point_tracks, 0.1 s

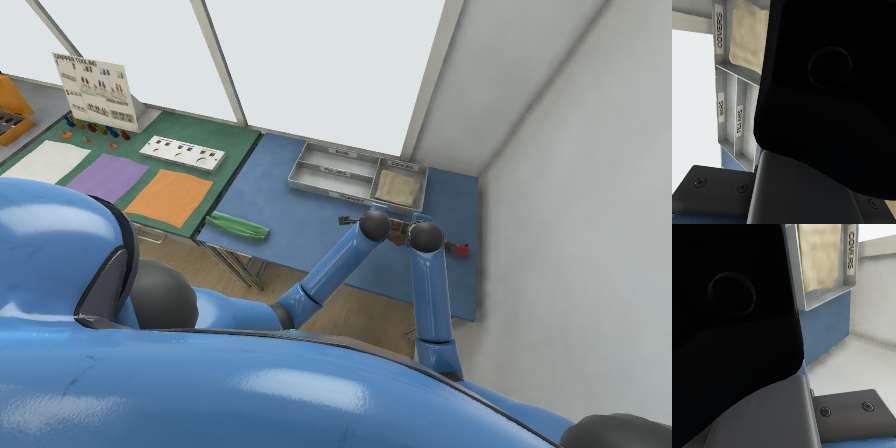R 243 11 795, 18 -10 98, 23 -96 -14, 6. L 131 -18 811, 18 -11 98, -22 96 15, 7. Base. Camera 897, 0 -51 -86
0: (418.1, 231.5, 0.677)
1: (411.5, 230.6, 0.796)
2: (413.8, 222.5, 0.793)
10: (374.9, 221.1, 0.693)
11: (374.9, 221.3, 0.813)
12: (377.0, 213.2, 0.809)
base: (0.000, 0.000, 0.000)

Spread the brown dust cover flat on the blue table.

0: (418.2, 231.6, 0.677)
1: (411.7, 230.1, 0.796)
2: (413.7, 223.3, 0.793)
10: (374.9, 221.1, 0.693)
11: (374.9, 221.2, 0.812)
12: (376.9, 213.3, 0.808)
base: (0.031, 0.000, 0.001)
